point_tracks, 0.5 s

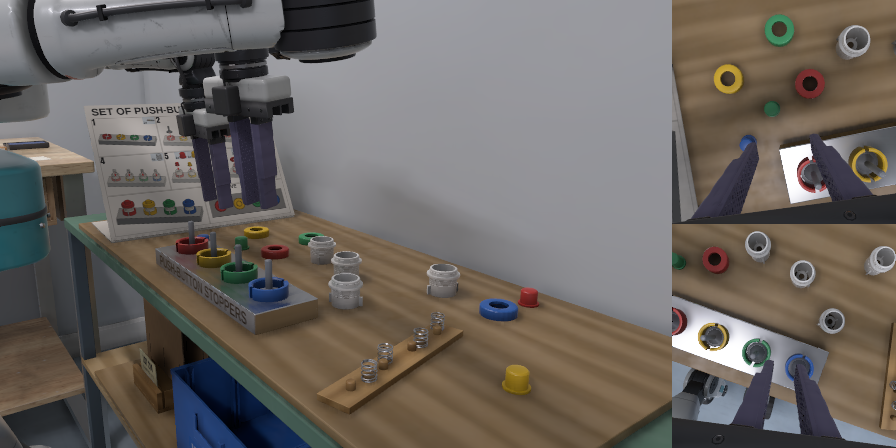R -108 -38 837, 7 94 34, 74 17 -65, 27. L -219 -48 1093, 10 95 31, 54 21 -81, 67. Base. Camera 344, 0 -97 -25
0: (247.8, 110.6, 0.797)
1: (247.5, 193.5, 0.852)
2: (269.5, 198.4, 0.822)
10: (205.5, 132.0, 1.056)
11: (225.5, 201.1, 1.058)
12: (207.7, 192.7, 1.129)
base: (0.000, 0.000, 0.000)

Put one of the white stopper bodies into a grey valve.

0: (297.9, 121.0, 0.738)
1: (286.4, 211.9, 0.783)
2: (312.0, 217.9, 0.753)
10: (266.7, 147.5, 1.037)
11: (290.5, 216.6, 1.039)
12: (272.1, 207.1, 1.114)
